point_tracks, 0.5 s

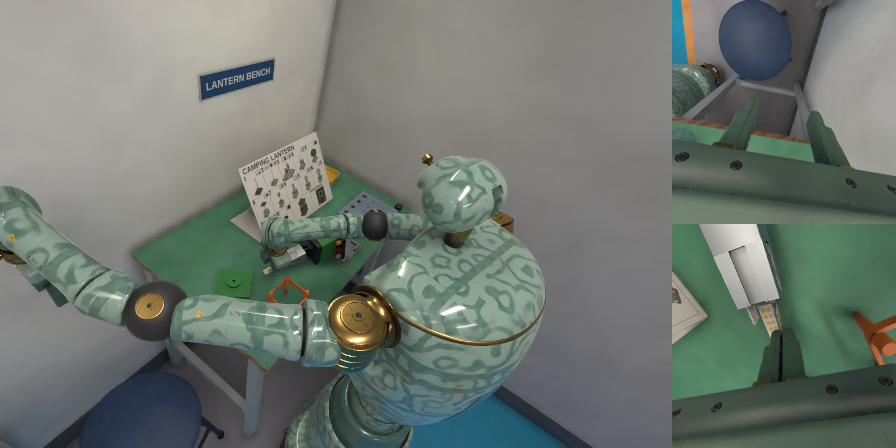R -197 135 1092, -19 55 82, 52 76 -39, 1. L -568 133 681, -20 71 68, -80 -52 31, 54. Base. Camera 923, 20 -71 -67
0: (275.4, 246.6, 0.994)
1: (272.2, 262.3, 1.096)
2: (275.2, 267.6, 1.088)
10: (26.2, 250.2, 0.600)
11: (41.3, 278.9, 0.693)
12: (61.4, 300.4, 0.670)
base: (0.000, 0.000, 0.000)

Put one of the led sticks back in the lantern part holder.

0: (287.1, 223.2, 0.962)
1: (283.0, 242.8, 1.062)
2: (285.6, 248.0, 1.053)
10: (26.2, 250.3, 0.600)
11: (41.3, 279.0, 0.693)
12: (61.4, 300.4, 0.670)
